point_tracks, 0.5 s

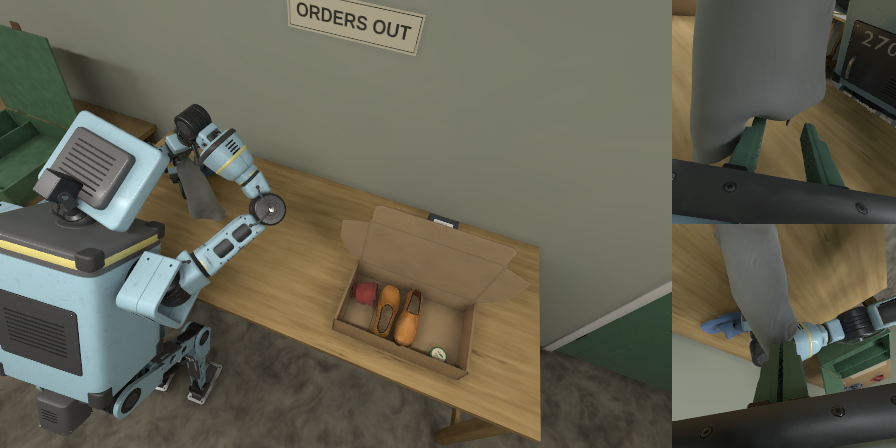R -491 -221 1042, -51 27 82, -67 47 -58, 2. L -567 -117 1266, 35 90 -26, -92 27 -29, 36. Base. Camera 1071, 6 -60 -79
0: (187.7, 136.3, 0.944)
1: (185.5, 153.3, 1.048)
2: (179.2, 155.6, 1.036)
10: (182.9, 166.9, 1.297)
11: (182.4, 195.0, 1.258)
12: (197.5, 191.4, 1.274)
base: (0.000, 0.000, 0.000)

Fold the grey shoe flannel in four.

0: (187.6, 136.3, 0.944)
1: (185.3, 153.4, 1.047)
2: (179.3, 155.6, 1.036)
10: (183.5, 171.4, 1.293)
11: (183.0, 199.7, 1.254)
12: (198.1, 196.0, 1.270)
